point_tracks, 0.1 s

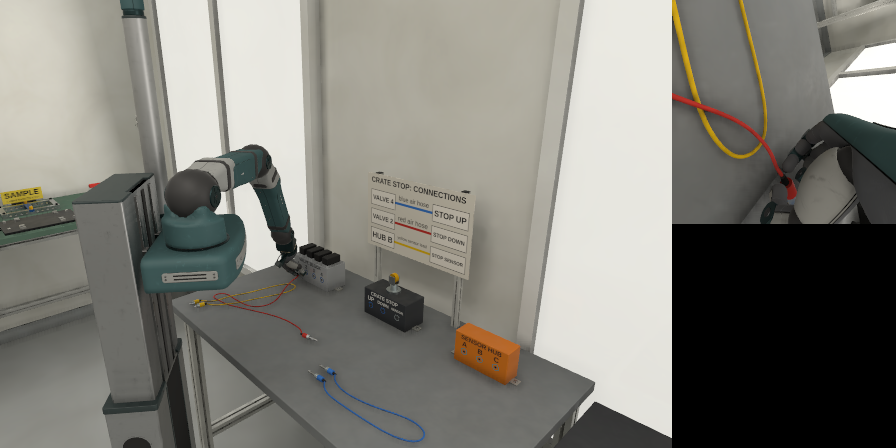R -132 197 1789, 60 71 37, -57 6 82, 8, tips 17 31 107, 18 63 108, 6 43 74. Base. Camera 1625, -1 -94 -33
0: (279.6, 253.5, 1.744)
1: (302.1, 275.3, 1.778)
2: (298.3, 275.0, 1.800)
3: (0.017, 0.031, 0.107)
4: (0.018, 0.063, 0.108)
5: (0.006, 0.043, 0.074)
base: (0.000, 0.000, 0.000)

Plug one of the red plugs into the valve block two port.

0: (279.7, 253.5, 1.744)
1: (302.0, 275.2, 1.778)
2: (298.4, 275.0, 1.800)
3: (0.017, 0.033, 0.107)
4: (0.018, 0.061, 0.108)
